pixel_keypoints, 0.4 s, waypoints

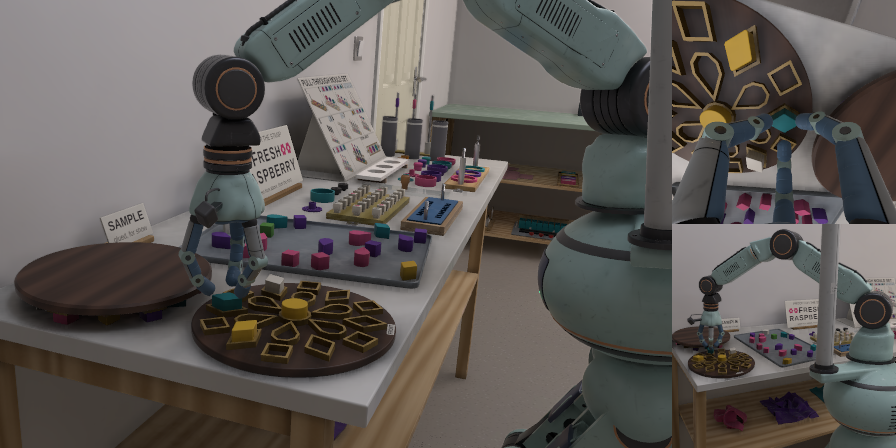R -142 76 844, -5 96 27, -80 -20 56, 32, tips 0 -24 147, 21 12 147, -21 12 147. Base. Camera 365, 5 -96 -27

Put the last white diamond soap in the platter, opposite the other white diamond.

R393411548408546547377533546t500499500i501501500m499500500 B500500500
